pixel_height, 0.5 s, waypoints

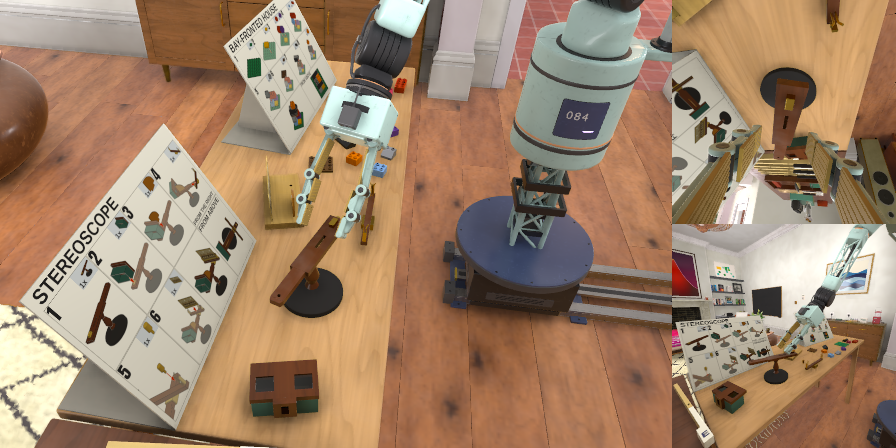R -9 665 764, -31 71 -63, 90 0 -44, 68. Camera 822, 1 66 75, 100 -2 0

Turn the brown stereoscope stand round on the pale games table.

R311250114500501501499
